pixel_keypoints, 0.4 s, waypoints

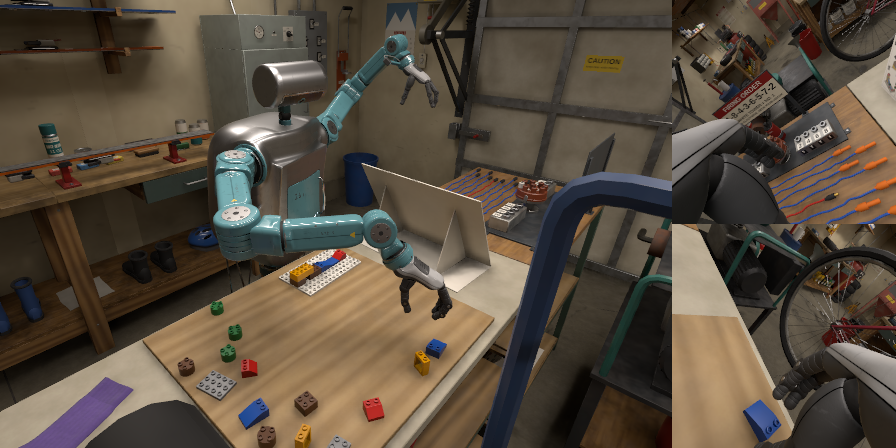R 188 188 857, -1 89 45, 97 11 -21, 44, tips 15 17 124, 24 76 125, 7 77 125. L 305 -453 1459, 0 89 45, -89 -21 41, 96, tips 15 12 123, 21 -106 124, 4 -106 125. Base. Camera 657, 1 -89 -45

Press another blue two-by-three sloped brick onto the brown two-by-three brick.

R609576474586636488619654463t500499500i500500500m500500500 L583267500565317500595320500 B500500500
